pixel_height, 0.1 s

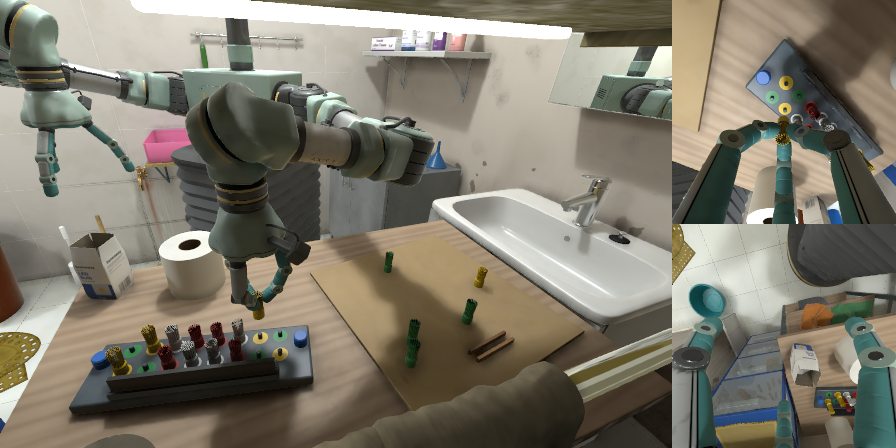R -491 212 566, 0 100 0, 92 0 -38, 142, tips 0 -82 147, 71 41 147, -71 41 147. L -108 309 339, 0 100 1, -12 1 -99, 9, tips 0 11 146, 12 -7 146, -11 -6 146. Base. Camera 413, 1 48 88, 100 -3 0

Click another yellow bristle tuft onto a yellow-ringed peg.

R079172202500500500500 L254297103499500500508t500477486i472517477m528517477 B500500500
